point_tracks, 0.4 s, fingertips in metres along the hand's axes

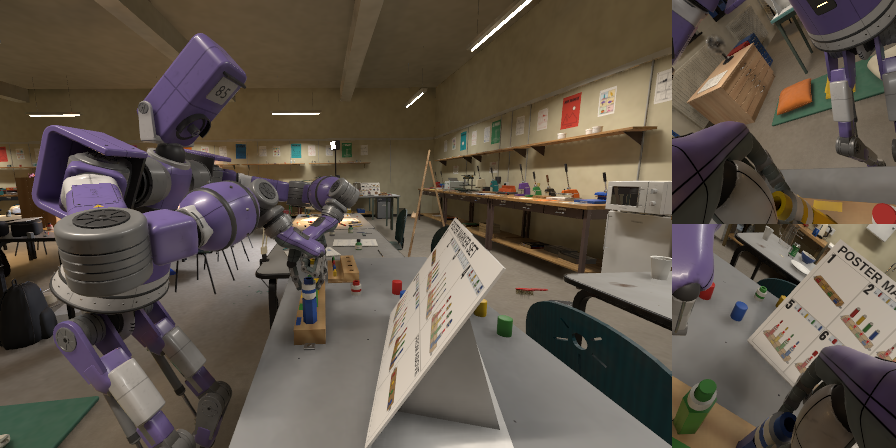R -61 137 680, 1 99 16, 100 -1 1, 15, tips 15 26 124, 16 67 125, 7 45 63, -10 43 56. L -65 113 837, 2 99 14, 80 -10 60, 15, tips 16 -25 124, 16 -65 125, 6 -44 63, -10 -42 56. Base. Camera 1181, -1 -99 -15
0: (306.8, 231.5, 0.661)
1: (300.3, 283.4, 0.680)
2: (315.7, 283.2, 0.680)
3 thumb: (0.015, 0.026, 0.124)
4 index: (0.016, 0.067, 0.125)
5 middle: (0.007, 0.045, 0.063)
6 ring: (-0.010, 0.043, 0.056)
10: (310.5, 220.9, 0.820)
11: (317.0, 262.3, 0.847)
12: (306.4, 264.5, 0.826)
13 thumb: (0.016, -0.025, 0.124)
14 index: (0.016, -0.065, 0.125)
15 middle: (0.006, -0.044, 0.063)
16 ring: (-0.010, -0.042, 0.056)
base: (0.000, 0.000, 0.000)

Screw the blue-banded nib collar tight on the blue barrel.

0: (306.8, 230.8, 0.662)
1: (304.6, 281.9, 0.686)
2: (311.7, 283.6, 0.675)
3 thumb: (0.017, 0.043, 0.119)
4 index: (0.018, 0.050, 0.120)
6 ring: (-0.010, 0.042, 0.056)
10: (310.5, 221.0, 0.818)
11: (315.4, 263.4, 0.836)
12: (308.2, 263.6, 0.835)
13 thumb: (0.016, -0.042, 0.120)
14 index: (0.018, -0.050, 0.121)
